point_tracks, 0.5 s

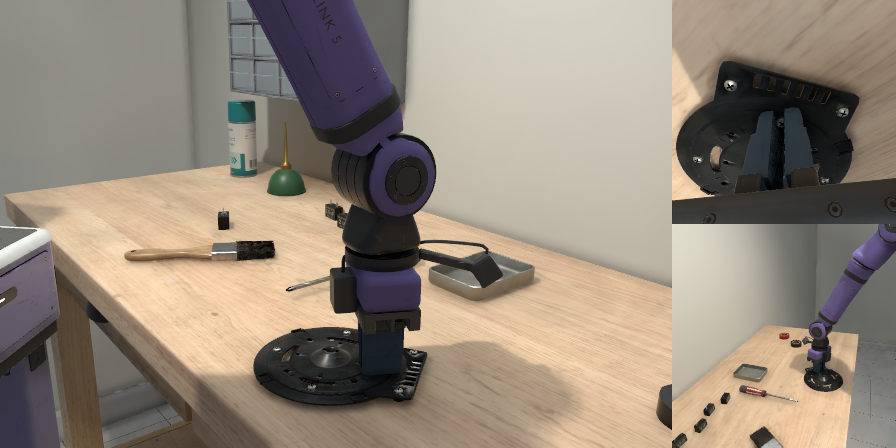R 44 133 630, 1 96 29, 16 29 -94, 7. Camera 331, 1 -96 -29
0: (380.9, 242.0, 0.595)
1: (376.1, 349.9, 0.643)
2: (382.1, 362.8, 0.618)

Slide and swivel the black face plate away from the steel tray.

0: (366.6, 244.4, 0.591)
1: (360.3, 354.4, 0.635)
2: (370.6, 363.5, 0.618)
